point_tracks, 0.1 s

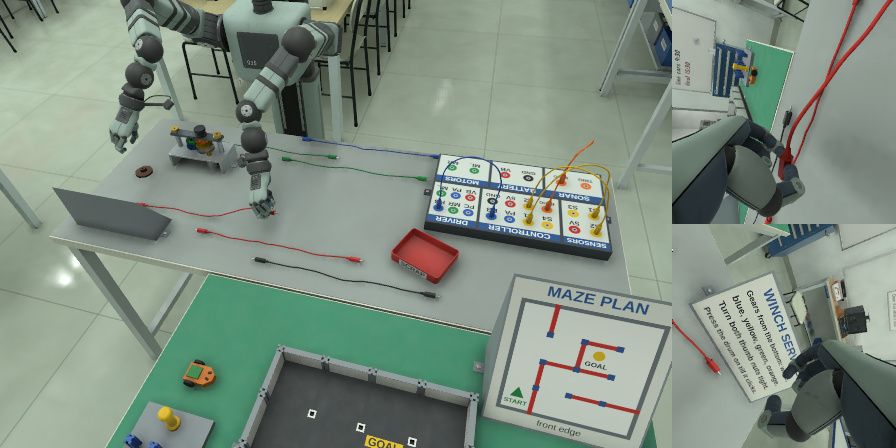R -581 -214 1265, -28 59 76, -27 71 -65, 14, tips 14 20 90, 14 58 91, 5 37 62, -9 34 55. L -177 -27 1231, 44 70 57, 30 -71 64, 2, tips 15 -28 90, 15 -48 91, 6 -38 53, -9 -36 47. Base. Camera 925, -5 -68 -73
0: (123.8, 113.4, 1.173)
1: (130.5, 142.8, 1.276)
2: (123.5, 150.2, 1.253)
3: (0.014, 0.020, 0.090)
4: (0.014, 0.058, 0.091)
5: (0.005, 0.037, 0.062)
6: (-0.009, 0.034, 0.055)
10: (245.5, 180.0, 1.163)
11: (271.5, 210.3, 1.238)
12: (268.3, 216.0, 1.223)
13: (0.015, -0.028, 0.090)
14: (0.015, -0.048, 0.091)
15: (0.006, -0.038, 0.053)
16: (-0.009, -0.036, 0.047)
base: (0.000, 0.000, 0.000)

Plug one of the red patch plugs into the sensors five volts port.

0: (123.1, 113.5, 1.172)
1: (129.9, 142.9, 1.275)
2: (122.8, 150.4, 1.252)
6: (-0.008, 0.034, 0.054)
10: (249.9, 174.9, 1.156)
11: (269.4, 206.8, 1.240)
12: (266.4, 211.8, 1.227)
13: (0.015, -0.035, 0.087)
14: (0.016, -0.041, 0.087)
